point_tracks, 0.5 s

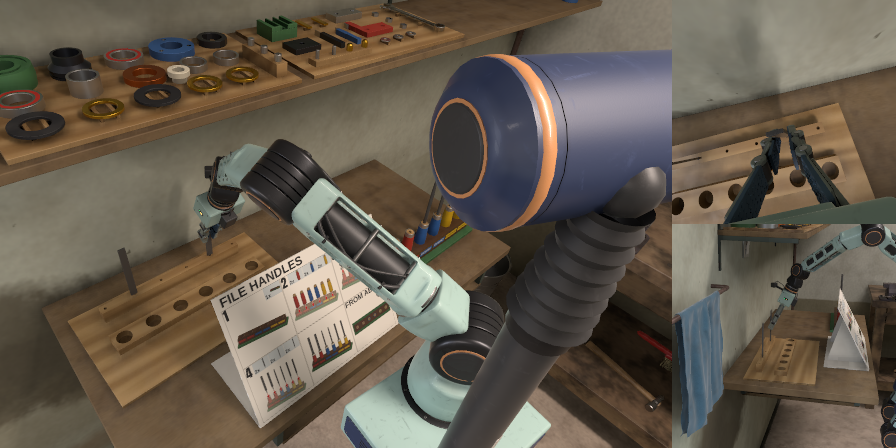R -325 25 1177, -38 45 81, 72 -41 57, 15. Base. Camera 942, 9 -75 -65
0: (215.9, 210.3, 1.080)
1: (201.9, 235.5, 1.167)
2: (213.8, 229.8, 1.187)
base: (0.000, 0.000, 0.000)

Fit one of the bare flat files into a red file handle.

0: (229.6, 188.6, 1.041)
1: (216.6, 215.2, 1.132)
2: (223.7, 211.9, 1.143)
